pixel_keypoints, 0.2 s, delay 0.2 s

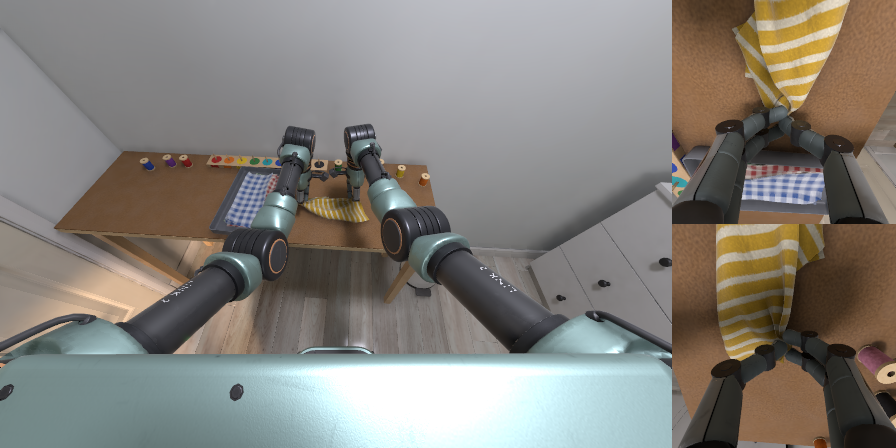R 62 -95 792, 0 56 83, -11 -82 56, 0, tips 0 -5 142, 12 7 145, -12 8 145. L -117 -87 779, -10 55 83, -7 83 -55, 0, tips 0 3 142, 12 -5 145, -12 -5 145. Base. Head 0 56. Camera 649, 0 -56 -83

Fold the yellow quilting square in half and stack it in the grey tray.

R519419497517461497516454497t500515492i500486493m500486494 L465423496t500484490i500514493m500514493 B500500500
